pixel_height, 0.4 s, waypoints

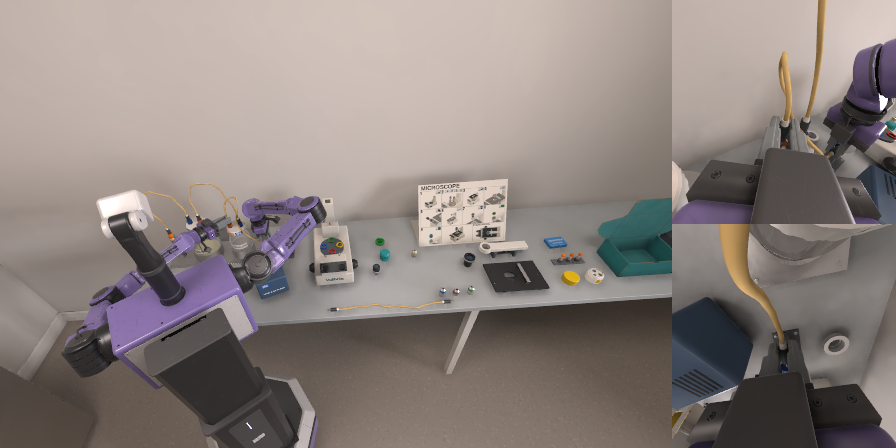R -385 1085 1066, 14 99 0, -4 0 100, 14. L -562 964 1094, 61 14 78, 79 0 -62, 14. Base. Camera 1185, -4 68 73, 100 6 0

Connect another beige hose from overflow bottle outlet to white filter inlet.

R273239097500500498486 L228222198498500502486 B500500502
